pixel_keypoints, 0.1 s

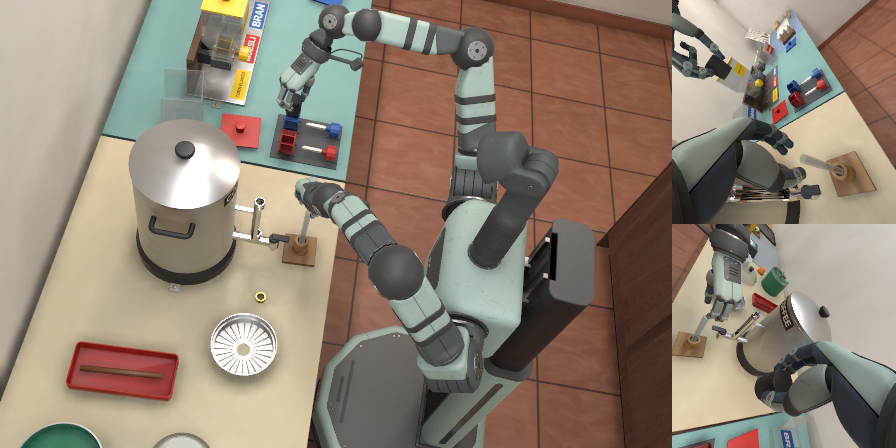R -90 -270 1661, -16 52 84, -72 52 -46, 26, tips 13 19 105, 20 57 105, 5 59 105, -8 36 47. L -57 -39 1673, -15 51 84, 31 83 -45, 27, tips 13 -19 104, 19 -59 105, 6 -59 105, -9 -34 55. Base. Camera 1612, 15 -52 -84

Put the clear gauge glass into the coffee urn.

R465260500464312498454322502t500514497i499495499m500492497r500500500 L479430508475487508469465506t500497500i500500500m500500500r500500499 B500500500
